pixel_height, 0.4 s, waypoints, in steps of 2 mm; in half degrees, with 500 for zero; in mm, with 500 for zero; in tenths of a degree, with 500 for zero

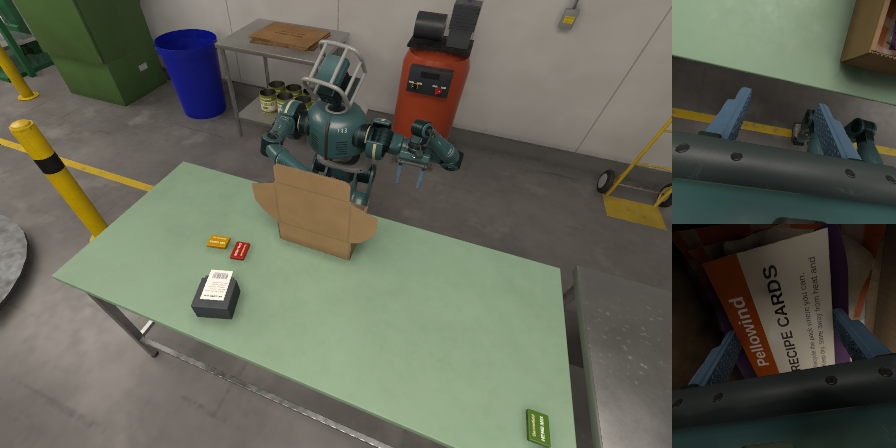R -48 992 903, 0 100 -1, 36 1 93, 99. L 301 846 1002, -13 93 -35, -93 1 36, 70. Base. Camera 1857, 2 74 68, 100 -2 0

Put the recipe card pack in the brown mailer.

R318223434500500500490 L407181506501501500500 B500500500
